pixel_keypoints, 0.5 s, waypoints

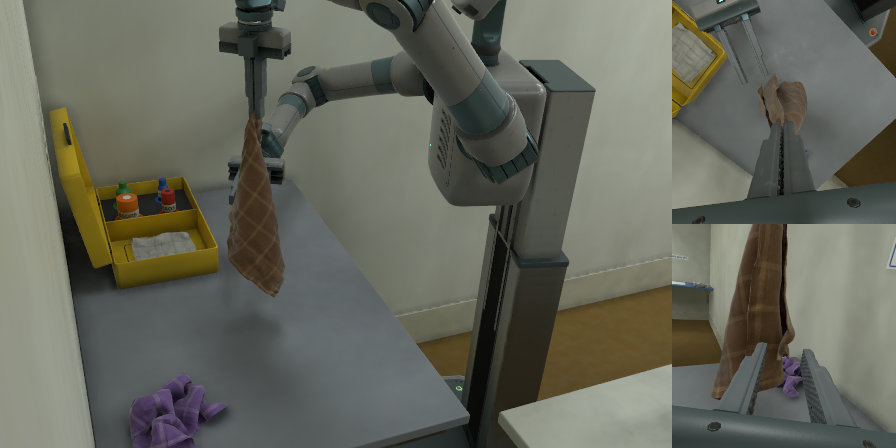R -204 -56 1646, -11 52 -85, -99 -9 8, 40. L -157 -222 1465, -3 87 49, 95 18 -25, 2. Base. Camera 1045, 4 -87 -49

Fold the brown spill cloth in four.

R419424500421463500395459500 L419242500426332500414330501 B500501500
